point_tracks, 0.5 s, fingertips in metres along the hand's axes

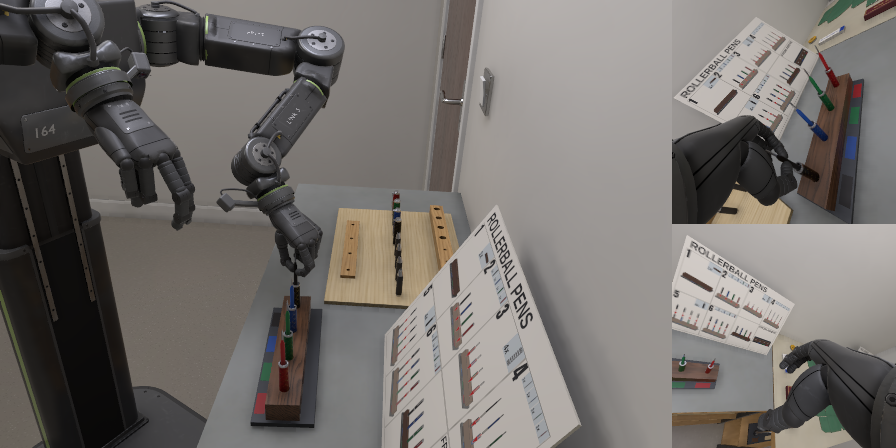R -193 -18 602, -2 89 46, 81 29 -51, 61, tips 13 1 105, 20 74 105, 5 77 105, -9 34 55, -18 32 50. L -65 85 935, 3 90 43, -75 -27 61, 0, tips 14 -29 90, 16 -46 92, 5 -38 52, -8 -36 47, -18 -35 43. Base. Camera 616, 2 -89 -46
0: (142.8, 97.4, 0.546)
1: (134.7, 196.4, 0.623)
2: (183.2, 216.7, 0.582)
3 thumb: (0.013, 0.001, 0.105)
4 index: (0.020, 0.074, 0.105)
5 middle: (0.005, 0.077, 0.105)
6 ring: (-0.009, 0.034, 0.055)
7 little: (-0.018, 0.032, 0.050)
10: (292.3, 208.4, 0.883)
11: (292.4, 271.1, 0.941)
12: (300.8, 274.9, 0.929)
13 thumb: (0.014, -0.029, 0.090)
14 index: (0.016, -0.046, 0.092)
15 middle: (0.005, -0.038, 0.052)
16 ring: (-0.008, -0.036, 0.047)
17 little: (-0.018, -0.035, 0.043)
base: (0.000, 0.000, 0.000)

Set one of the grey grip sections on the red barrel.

0: (142.7, 97.3, 0.547)
1: (143.9, 200.2, 0.615)
2: (172.9, 212.3, 0.590)
3 thumb: (0.013, 0.018, 0.105)
4 index: (0.020, 0.060, 0.105)
5 middle: (0.005, 0.061, 0.105)
6 ring: (-0.009, 0.034, 0.056)
7 little: (-0.017, 0.033, 0.050)
10: (294.1, 184.1, 0.865)
11: (291.5, 248.5, 0.927)
12: (305.4, 254.3, 0.907)
13 thumb: (0.014, -0.022, 0.091)
14 index: (0.015, -0.057, 0.092)
15 middle: (0.005, -0.037, 0.058)
16 ring: (-0.008, -0.035, 0.051)
17 little: (-0.018, -0.033, 0.047)
